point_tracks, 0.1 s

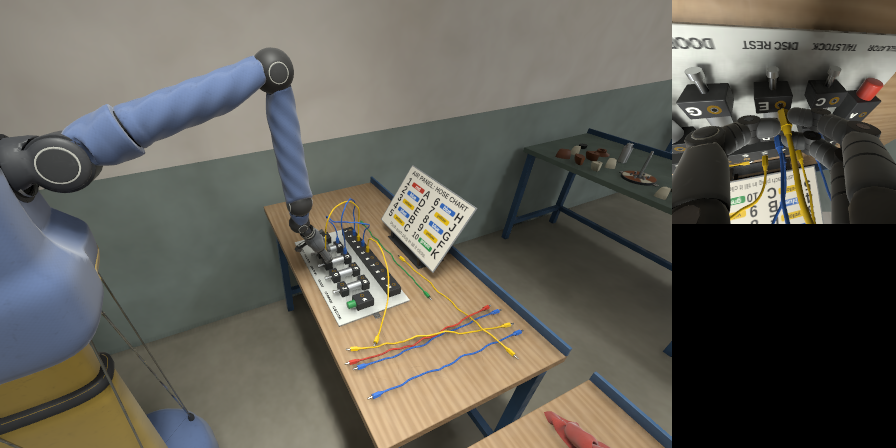R -39 126 1440, 36 49 79, -41 -67 61, 3, tips 0 -15 159, 15 13 162, -15 8 160. Base. Camera 1847, -2 -82 -57
0: (314.5, 239.6, 1.345)
1: (327.1, 254.2, 1.433)
2: (324.9, 250.3, 1.447)
3: (0.000, -0.015, 0.159)
4: (0.015, 0.013, 0.162)
5: (-0.015, 0.008, 0.160)
base: (0.000, 0.000, 0.000)

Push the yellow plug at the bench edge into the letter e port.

0: (314.6, 240.0, 1.348)
1: (327.1, 254.3, 1.436)
2: (325.2, 251.0, 1.448)
3: (0.000, -0.013, 0.159)
4: (0.015, 0.009, 0.160)
5: (-0.015, 0.008, 0.159)
